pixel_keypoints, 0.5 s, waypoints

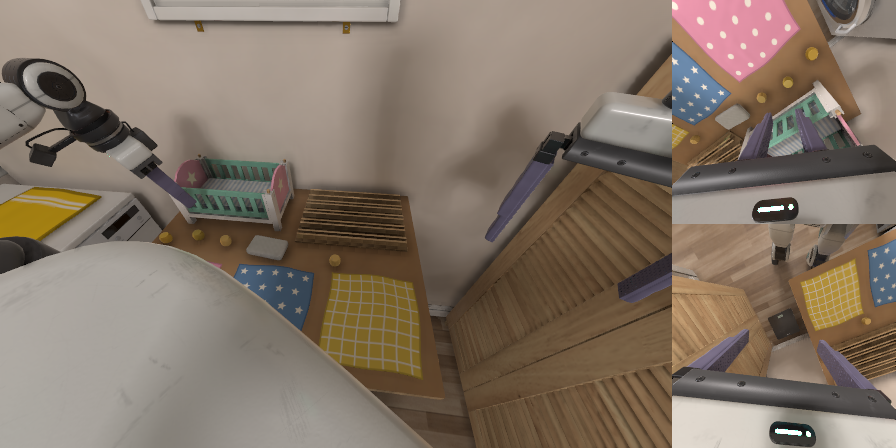R 271 39 275, -1 70 71, -79 -44 43, 128. L -365 -64 534, 17 51 84, -80 -43 42, 43. Base. Head 38 45. Camera 476, 0 -70 -71

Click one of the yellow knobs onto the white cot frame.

R818419499 L315461595338495571364499610 B500500500
